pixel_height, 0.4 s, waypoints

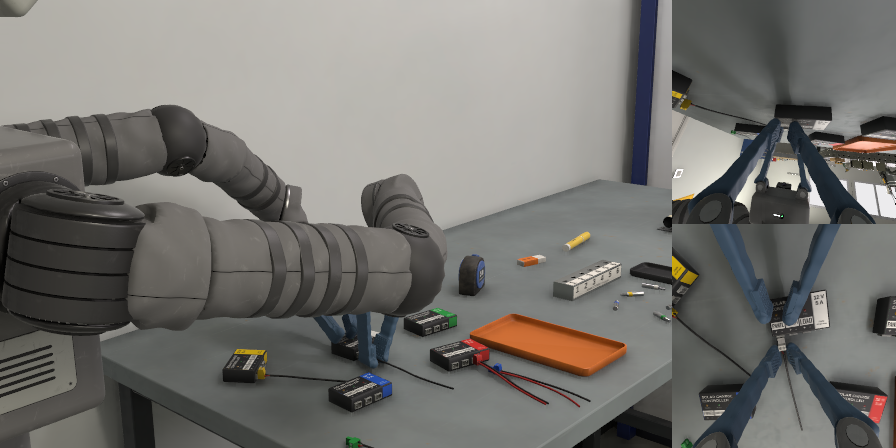R 44 560 1314, -12 98 12, 69 0 73, 8. L -2 537 1363, 41 67 -61, 83 -1 55, 13. Camera 577, -1 26 97, 100 3 0

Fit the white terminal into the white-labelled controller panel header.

R373355015500500500492 L340339024500500502501
